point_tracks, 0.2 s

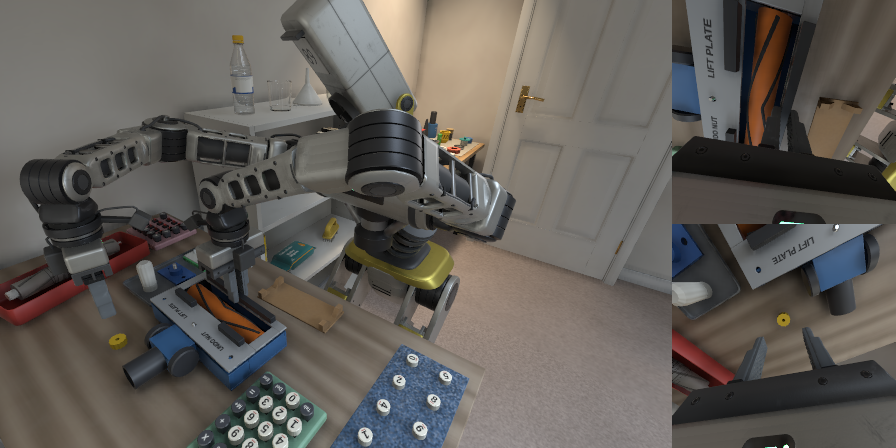R -386 127 554, -2 89 46, 65 37 -67, 51. L -188 132 642, -3 88 47, 63 -35 70, 11. Base. Camera 483, 3 -88 -47
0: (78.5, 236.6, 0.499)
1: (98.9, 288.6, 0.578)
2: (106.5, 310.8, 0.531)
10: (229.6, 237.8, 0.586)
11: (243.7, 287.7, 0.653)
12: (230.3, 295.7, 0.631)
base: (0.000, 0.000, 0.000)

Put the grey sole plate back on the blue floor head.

10: (230.3, 238.9, 0.589)
11: (242.0, 289.9, 0.652)
12: (233.5, 295.0, 0.638)
